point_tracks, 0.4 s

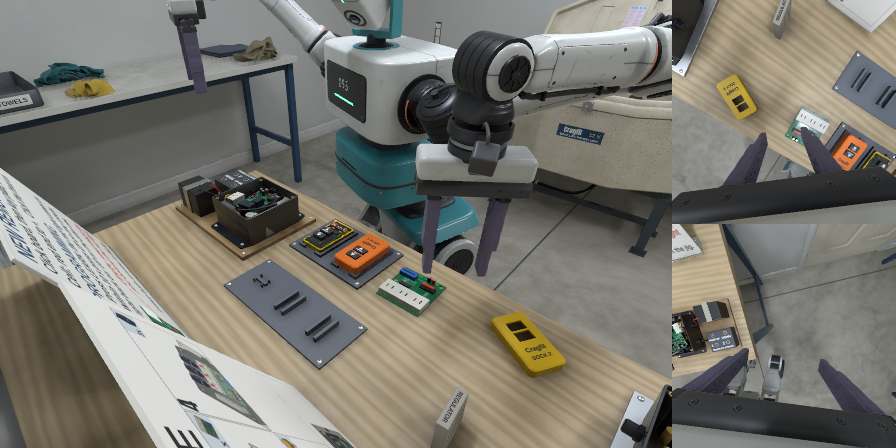R -314 -324 898, 3 84 55, -40 -50 77, 128. L 163 54 550, 2 83 56, -99 -4 9, 62. Base. Camera 1319, -2 -83 -55
0: (183.0, 19.9, 0.832)
1: (200.0, 86.9, 0.841)
2: (191.6, 72.6, 0.955)
10: (467.8, 185.6, 0.483)
11: (423.1, 260.7, 0.554)
12: (483.5, 263.7, 0.547)
base: (0.000, 0.000, 0.000)

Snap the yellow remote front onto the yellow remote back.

10: (546.2, 222.0, 0.429)
11: (490.0, 307.8, 0.489)
12: (550.1, 297.6, 0.501)
